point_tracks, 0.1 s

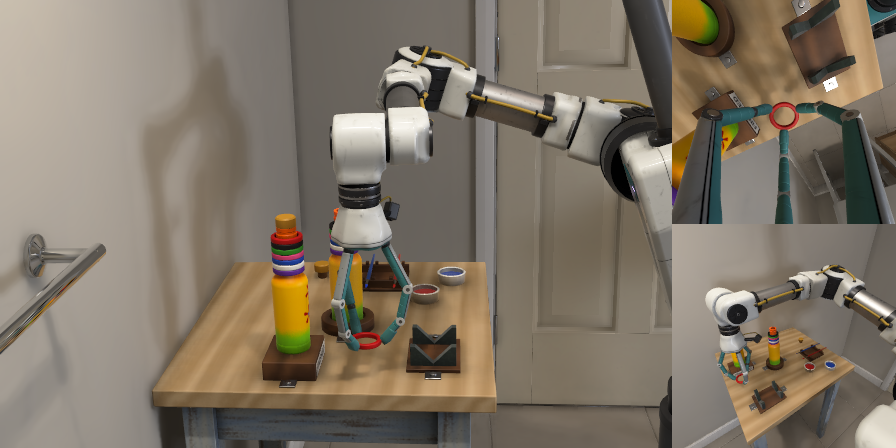R 43 164 1379, 5 95 30, 42 25 -87, 41, tips 0 -27 199, 23 13 199, -24 14 199. Camera 636, -5 -95 -30
0: (361.3, 257.9, 1.343)
1: (355.1, 327.8, 1.406)
2: (374.0, 342.8, 1.353)
3: (0.000, -0.027, 0.199)
4: (0.023, 0.013, 0.199)
5: (-0.024, 0.014, 0.199)

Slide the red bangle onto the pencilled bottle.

0: (355.3, 206.7, 1.353)
1: (351.7, 279.7, 1.410)
2: (365.8, 289.6, 1.369)
3: (0.000, -0.016, 0.196)
4: (0.008, 0.005, 0.195)
5: (-0.008, 0.005, 0.195)
